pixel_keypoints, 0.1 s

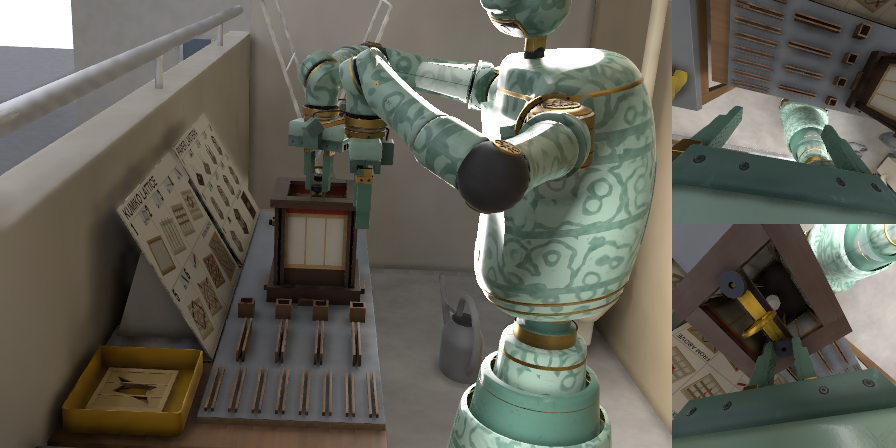R -35 -77 1574, -5 95 30, 92 16 -35, 24. L 40 -23 1292, -4 95 31, -1 -31 95, 110. Base. Camera 1415, 4 -95 -31

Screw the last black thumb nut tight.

R484348501469436502493441500 L528367500 B500500500
